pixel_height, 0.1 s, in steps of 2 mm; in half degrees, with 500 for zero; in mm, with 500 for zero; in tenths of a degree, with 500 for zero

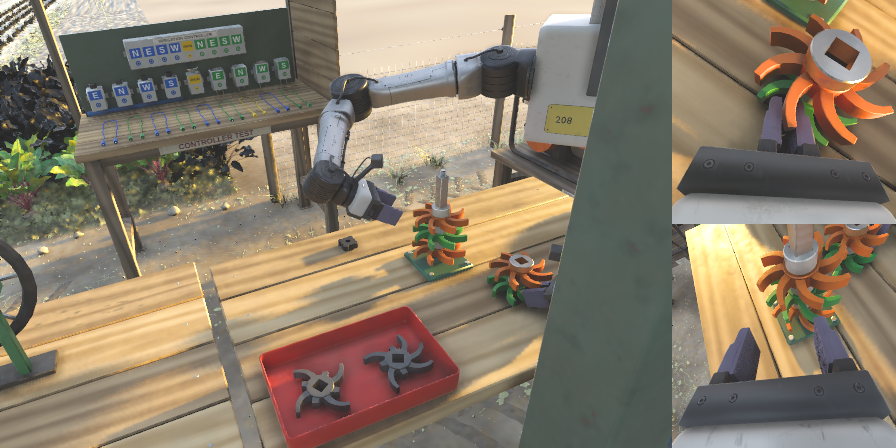R 91 547 944, 86 50 8, 10 0 -100, 62. L 364 665 759, -67 50 55, 63 0 77, 9. Base. Camera 1491, -3 52 85, 100 7 0

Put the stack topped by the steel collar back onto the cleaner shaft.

R389208471500499502500 L531293414500500500491 B500500500
